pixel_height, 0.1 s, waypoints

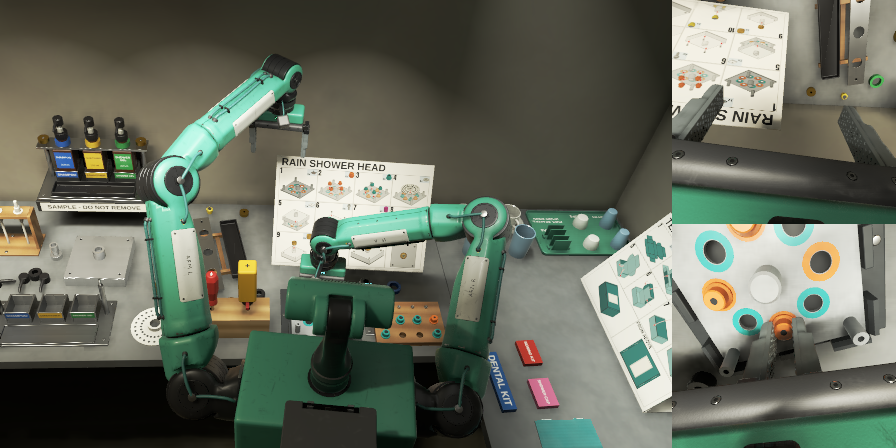R 78 1270 1075, 1 100 0, -100 1 5, 16. L -50 955 1257, 0 100 0, -100 0 5, 110. Base. Camera 1306, 6 69 72, 100 -9 0

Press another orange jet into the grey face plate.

R319295024500500501484 L278148351 B500500500
